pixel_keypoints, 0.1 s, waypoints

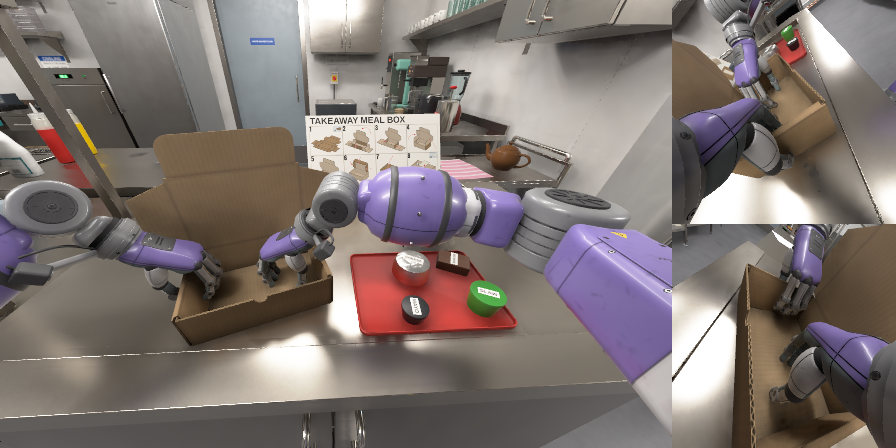R -103 119 460, 0 83 56, -98 -11 16, 44, tips 15 17 125, 21 76 126, 4 77 125, -13 78 121. L -263 132 416, 0 83 56, -94 19 -29, 20, tips 16 -33 122, 21 -68 125, 4 -68 125, -12 -71 122. Base. Head -14 34. Camera 1273, 0 -83 -56

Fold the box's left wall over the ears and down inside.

R439502472465578474432571476t499498500i500501500m500499500r500500500 L332529505348608506368600502t500500500i500500499m500500500r500502500 B500500500 E502500
